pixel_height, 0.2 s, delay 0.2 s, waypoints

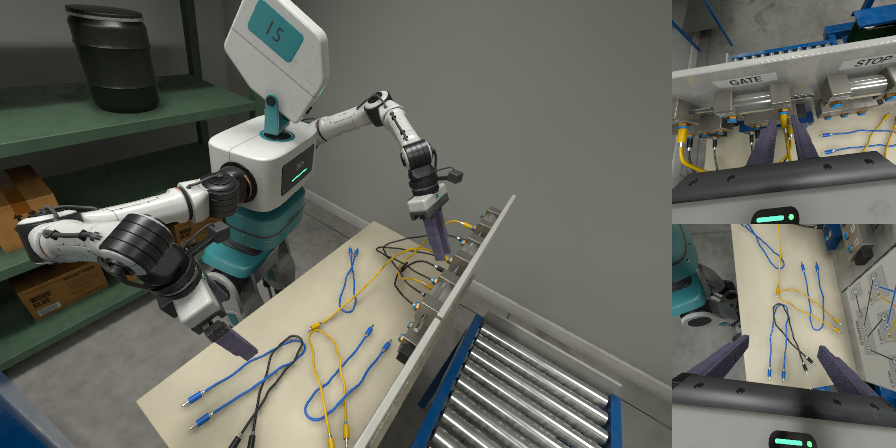R -123 513 352, 33 91 24, 59 0 -81, 128. L 345 487 593, 44 83 -34, -61 0 -79, 28. Base. Camera 764, 8 59 80, 99 -14 0

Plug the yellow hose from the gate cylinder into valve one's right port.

R233322251500499500500 L439245291500500499500 B500500500
